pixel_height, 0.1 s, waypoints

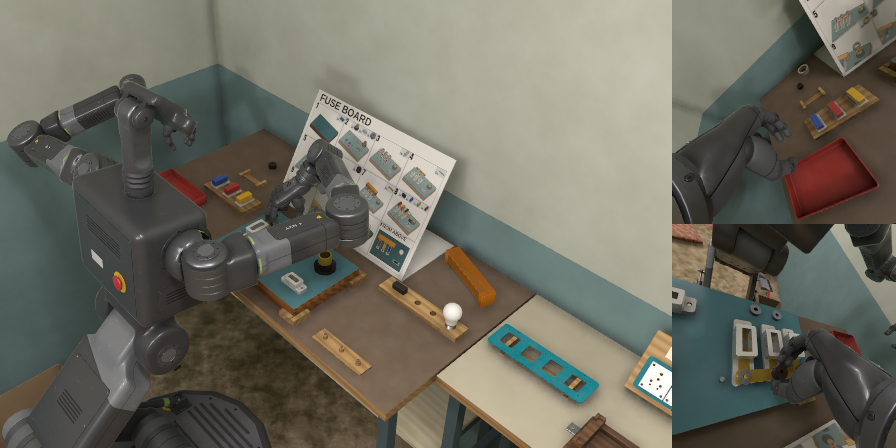R -121 1195 1521, -1 100 1, -98 -1 -19, 30, tips 15 24 125, 23 68 125, 7 70 125, -10 41 66, -21 39 59. L -434 1101 1769, 0 100 0, -74 0 -67, 32, tips 15 -23 124, 24 -70 125, 7 -70 125, -10 -40 66, -21 -39 59. Base. Camera 1272, 1 62 79, 100 -1 0

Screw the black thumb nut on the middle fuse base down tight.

R286224074500430499499t500503500i501500501m500498500r500500499l500500500 L179143172500501500501t500500500i500500500m500500500r500500500l500500499 B500500500
